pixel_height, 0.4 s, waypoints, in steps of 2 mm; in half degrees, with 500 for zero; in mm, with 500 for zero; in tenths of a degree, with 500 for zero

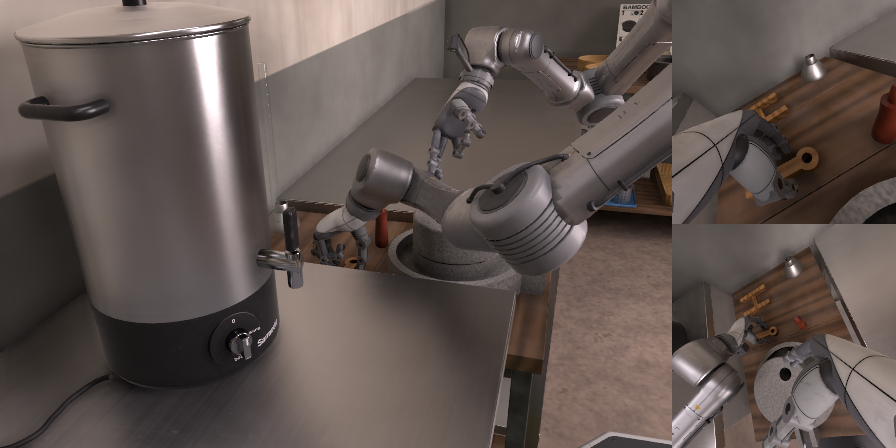R 204 353 1052, -6 44 -90, -53 75 40, 104, tips 9 -10 133, 25 113 135, 7 113 136, -11 43 72. L -6 552 1004, 13 98 11, 92 -8 -38, 38, tips 14 -23 134, 26 -77 135, 7 -78 135, -11 -43 71. Base. Camera 1366, -2 42 91, 100 5 0

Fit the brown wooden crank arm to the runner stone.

R454151506500500500499t500500500i500500500m500500500r500500500 L346268400500500500501t500500500i500500500m500500500r500500501 B500500500
